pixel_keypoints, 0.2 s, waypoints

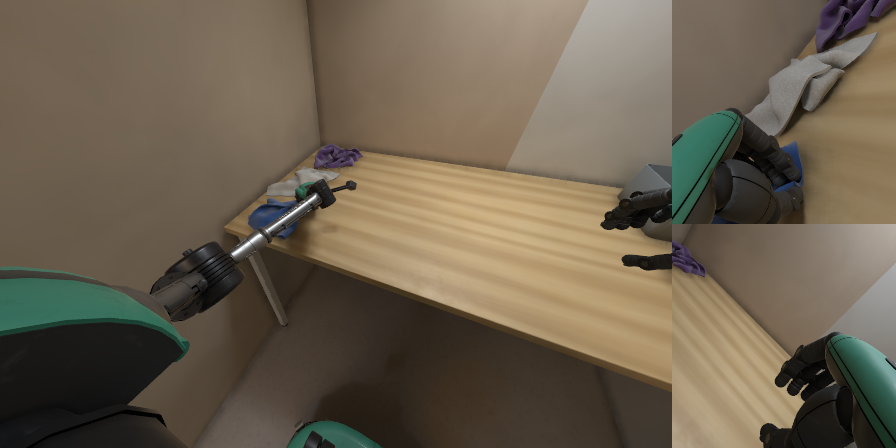R 399 23 308, 8 39 92, 3 -92 39, 36, tips 15 21 124, 21 72 125, 4 72 125, -13 73 121, -27 75 109. L -84 -71 816, -10 51 86, 41 81 -43, 6, tips 15 -33 124, 21 -53 126, 4 -55 126, -13 -58 122, -28 -57 110. Base. Head 26 35. Camera 507, -5 -75 -66

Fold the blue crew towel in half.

R897458501796550503778497498t500500500i500501500m500500500r500500500l500500500 L477438501476472506475468499t500495500i500506499m500506500r500505500l500506500 B500500500
